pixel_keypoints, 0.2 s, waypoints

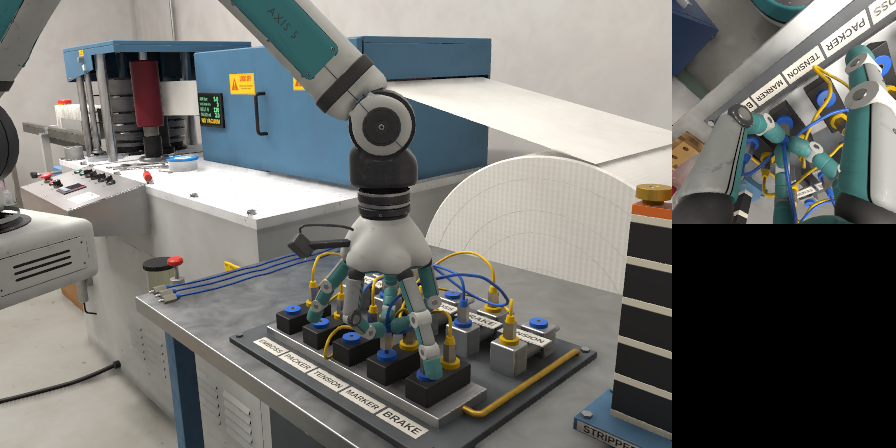R 61 132 689, 4 97 26, 75 -20 63, 8, tips 0 -12 131, 98 -32 140, 8 9 130, -9 9 130, -99 -32 140. Base. Camera 1189, -3 -97 -26

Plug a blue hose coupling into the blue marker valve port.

R546529503542674506553666499t500507495i501500499m495496497r505496497l499499500 B500500500
